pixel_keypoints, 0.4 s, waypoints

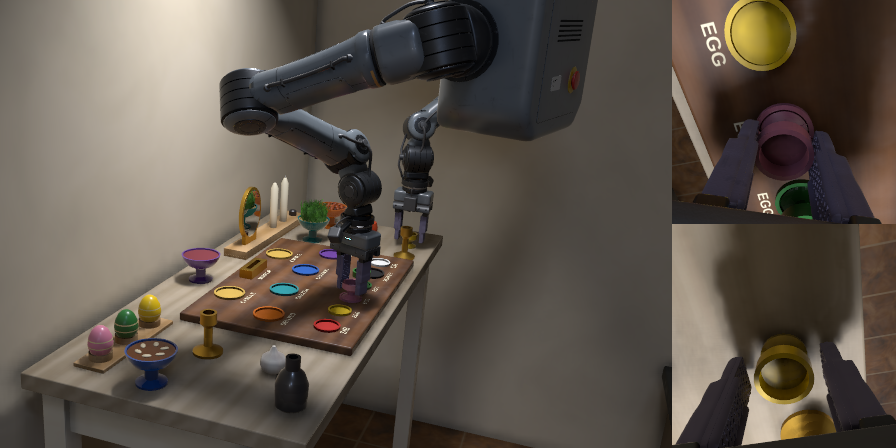R 193 31 1985, -7 95 30, 95 16 -28, 54. L 33 127 1578, -7 95 30, -76 -24 61, 39. Base. Camera 634, 7 -95 -30

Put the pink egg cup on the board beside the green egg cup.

R577450500561513499584519501 L519508500501581504530598496 B500500500
